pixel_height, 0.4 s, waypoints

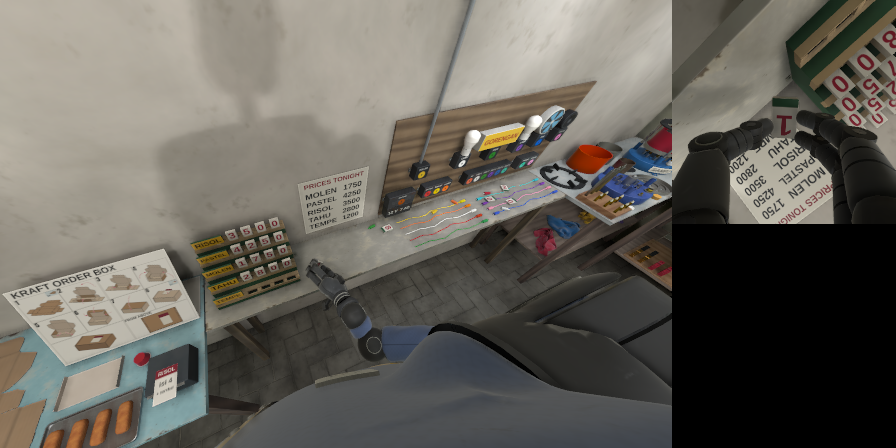R -70 789 459, -46 32 83, -71 -69 -13, 28, tips 0 -25 175, 15 25 177, -15 26 177. Base. Head -21 49. Camera 884, 0 75 66, 100 0 0

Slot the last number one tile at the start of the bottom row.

R278284095548499468485t500512496i500491497m500491498 B500500500
